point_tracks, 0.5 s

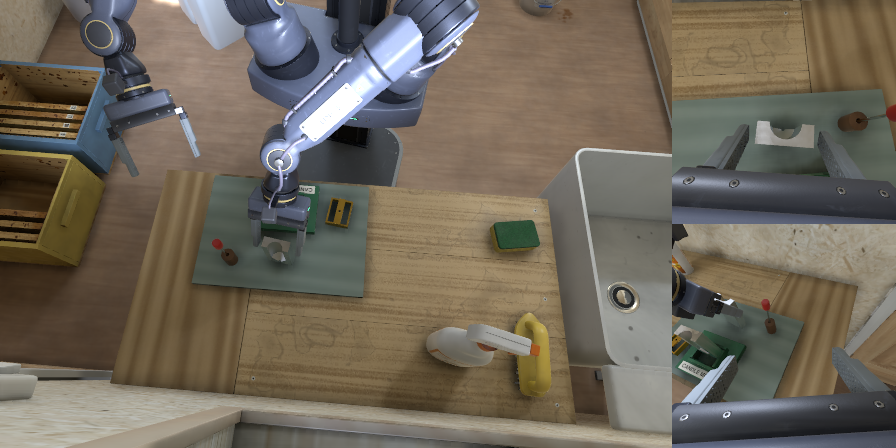R -330 -123 754, 26 89 37, -93 34 -14, 110. L -121 42 813, -12 77 63, -97 -22 7, 80. Base. Camera 1647, 1 -36 -93
0: (135.5, 96.2, 0.709)
1: (196.9, 148.7, 0.763)
2: (129.8, 169.9, 0.745)
10: (278.8, 196.7, 0.737)
11: (253.9, 238.2, 0.816)
12: (300.2, 248.8, 0.809)
base: (0.000, 0.000, 0.000)

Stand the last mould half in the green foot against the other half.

0: (135.5, 96.1, 0.709)
1: (196.9, 148.7, 0.763)
2: (129.8, 169.8, 0.745)
10: (279.0, 197.2, 0.738)
11: (263.0, 240.6, 0.816)
12: (291.2, 247.1, 0.812)
